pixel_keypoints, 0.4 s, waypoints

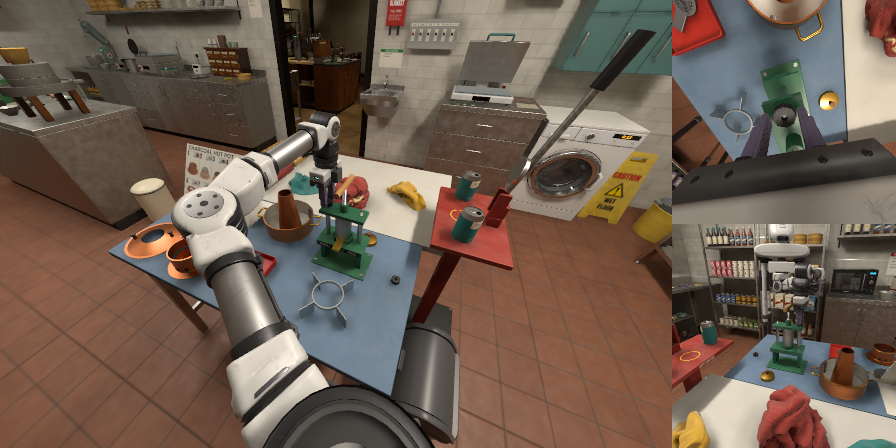R -27 -79 715, 1 75 66, 46 -59 66, 37. Base. Head 7 41. Camera 675, 0 -76 -66

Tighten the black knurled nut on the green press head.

R489410500490467507492457493 B500500500
